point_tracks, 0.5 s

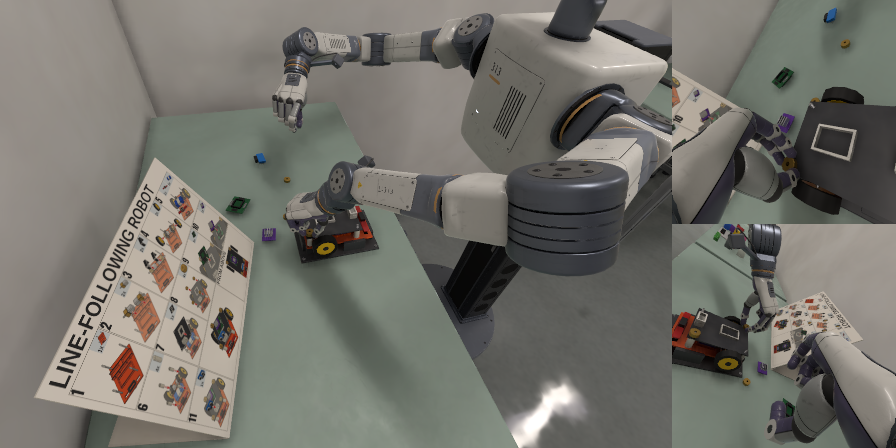R -103 -236 853, -8 88 46, -10 45 -89, 27, tips 17 18 106, 16 76 107, 6 44 74, -10 40 66, -22 39 59. L -61 14 763, -4 68 73, 88 38 -30, 10, tips 16 -31 124, 23 -57 125, 6 -57 125, -10 -41 57, -21 -41 52. Base. Camera 657, 4 -68 -73
0: (296.1, 80.3, 0.797)
1: (296.8, 129.0, 0.874)
2: (292.9, 132.8, 0.832)
3: (0.017, 0.018, 0.106)
4: (0.016, 0.076, 0.107)
5: (0.006, 0.044, 0.074)
6: (-0.010, 0.040, 0.066)
7: (-0.022, 0.039, 0.059)
10: (307.2, 189.7, 0.675)
11: (313.9, 231.7, 0.758)
12: (302.6, 226.7, 0.767)
13: (0.016, -0.031, 0.124)
14: (0.023, -0.057, 0.125)
15: (0.006, -0.057, 0.125)
16: (-0.010, -0.041, 0.057)
17: (-0.021, -0.041, 0.052)
base: (0.000, 0.000, 0.000)

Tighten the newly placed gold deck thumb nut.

0: (296.0, 80.3, 0.798)
1: (296.8, 129.0, 0.874)
2: (292.9, 132.9, 0.832)
6: (-0.010, 0.040, 0.065)
7: (-0.021, 0.039, 0.059)
10: (306.4, 189.4, 0.675)
11: (309.5, 231.8, 0.757)
12: (305.4, 226.2, 0.768)
13: (0.015, -0.045, 0.120)
14: (0.022, -0.049, 0.122)
15: (0.005, -0.050, 0.122)
16: (-0.011, -0.042, 0.057)
17: (-0.022, -0.042, 0.051)
